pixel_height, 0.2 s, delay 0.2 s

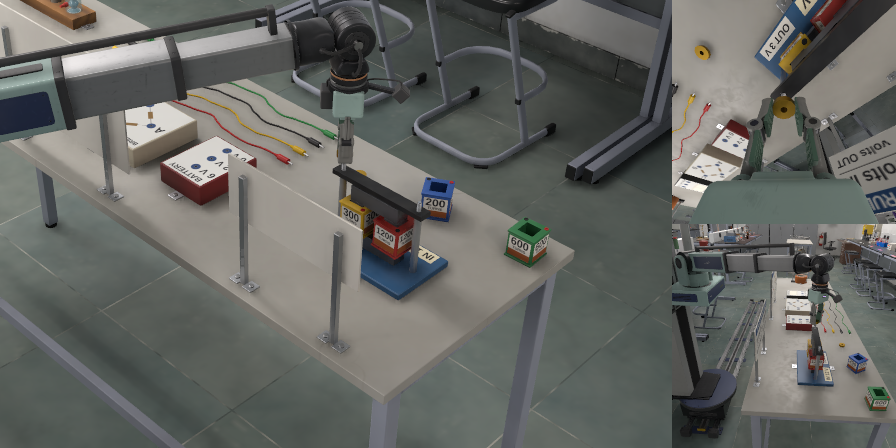R 56 1071 1680, 0 100 0, 3 0 -100, 27. Base. Camera 1260, 2 59 81, 100 -4 0

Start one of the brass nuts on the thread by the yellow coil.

R344150186500500500473
